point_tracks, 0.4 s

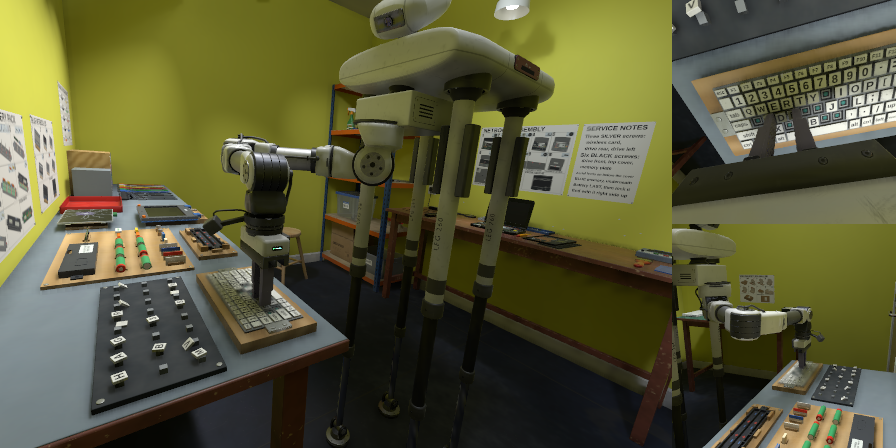R -138 131 562, -9 97 22, -58 -23 78, 24. Base. Camera 284, 8 -98 -21
0: (263.1, 230.8, 0.537)
1: (265.3, 298.6, 0.545)
2: (256.1, 289.0, 0.579)
base: (0.000, 0.000, 0.000)

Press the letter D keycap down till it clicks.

0: (260.0, 235.6, 0.546)
1: (261.8, 301.5, 0.558)
2: (253.0, 291.3, 0.592)
